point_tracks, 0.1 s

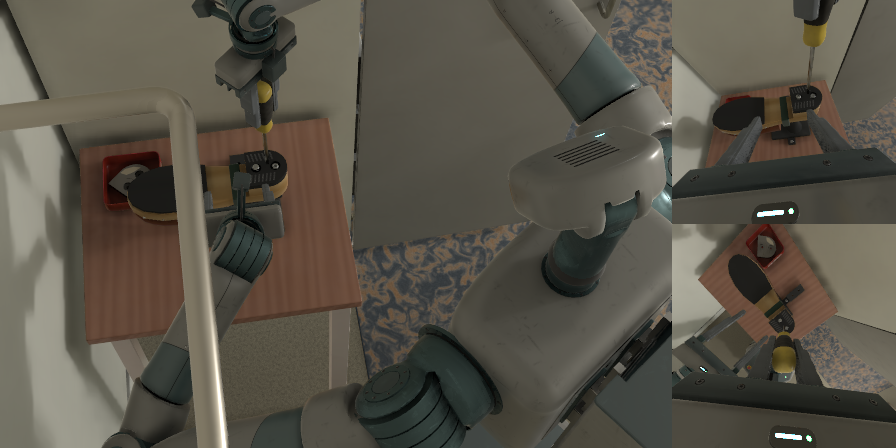R -117 -179 1490, -1 48 88, 62 -69 38, 31. L -164 -46 1571, -12 -33 94, 99 -13 8, 84. Base. Camera 1586, 1 -47 -88
0: (256.1, 61.7, 1.384)
1: (250.3, 119.9, 1.480)
2: (271.2, 99.1, 1.500)
10: (238.5, 218.8, 1.459)
11: (267.6, 191.5, 1.575)
12: (205.3, 199.7, 1.567)
base: (0.000, 0.000, 0.000)

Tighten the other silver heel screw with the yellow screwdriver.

0: (242.3, 64.7, 1.382)
1: (246.6, 117.0, 1.483)
2: (249.8, 106.8, 1.492)
10: (237.7, 219.3, 1.459)
11: (267.0, 191.9, 1.576)
12: (204.7, 200.1, 1.567)
